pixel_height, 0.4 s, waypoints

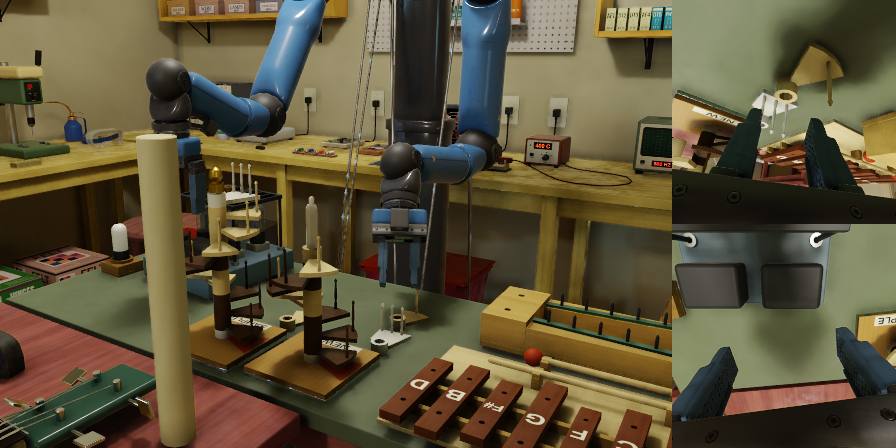R -296 276 1150, 0 100 0, 87 0 -49, 94. L 108 383 1035, -5 81 -59, 100 -1 -10, 42. Camera 461, 0 26 96, 100 0 0

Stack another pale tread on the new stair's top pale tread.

R176202185 L397312028499500501500
